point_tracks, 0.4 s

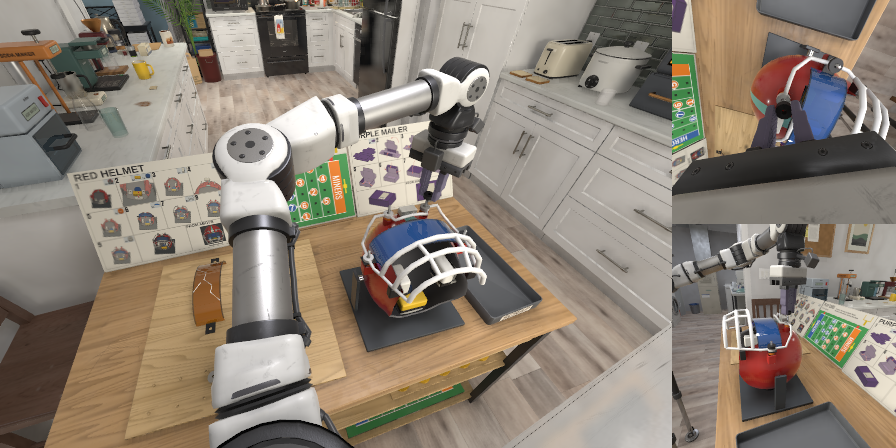R 205 -70 620, 0 73 68, 72 48 -51, 21. Base. Head -25 43. Camera 702, 0 -73 -68
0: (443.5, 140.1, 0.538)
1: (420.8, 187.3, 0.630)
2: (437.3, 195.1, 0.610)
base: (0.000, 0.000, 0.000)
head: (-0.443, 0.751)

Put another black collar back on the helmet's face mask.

0: (441.6, 143.5, 0.543)
1: (423.5, 191.7, 0.630)
2: (431.5, 195.6, 0.620)
head: (-0.446, 0.750)
